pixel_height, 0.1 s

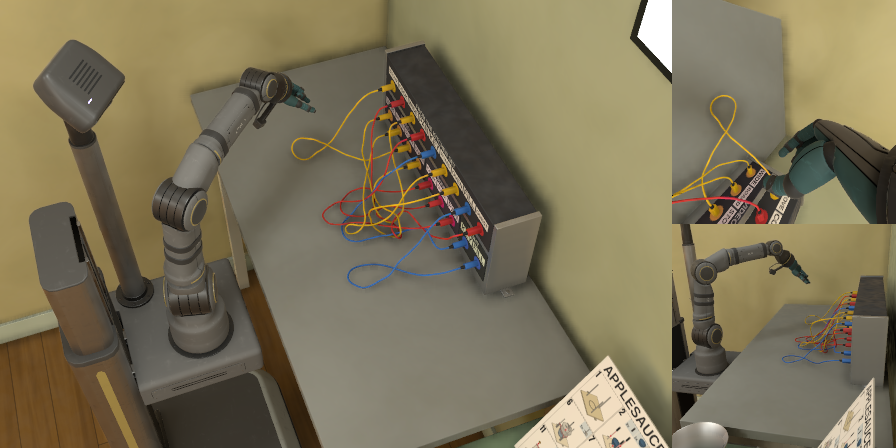R -90 1357 1484, 71 70 9, -29 18 94, 18, tips 13 18 105, 13 61 105, 5 36 62. Base. Camera 1580, -2 77 64, 100 2 0

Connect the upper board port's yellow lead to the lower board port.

done
